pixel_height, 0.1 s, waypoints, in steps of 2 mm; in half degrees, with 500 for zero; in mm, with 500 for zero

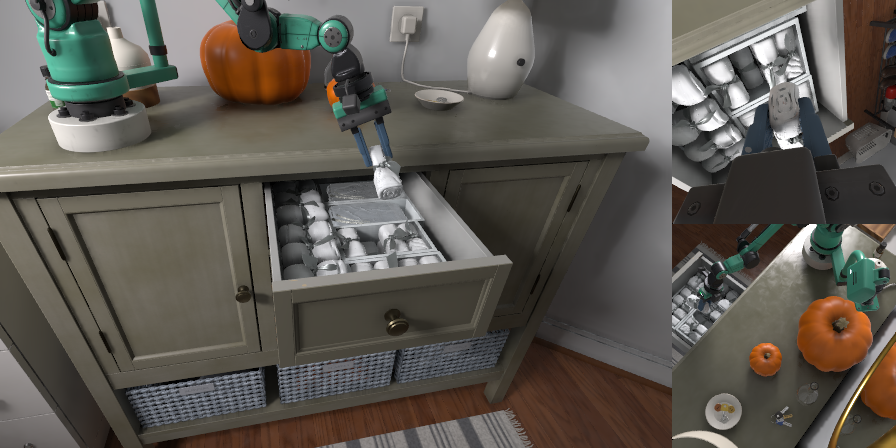R 71 235 541, 38 92 -4, 92 -38 7, 21. Camera 1233, 2 56 83, 100 -3 0

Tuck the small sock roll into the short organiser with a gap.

R373170485501500500498
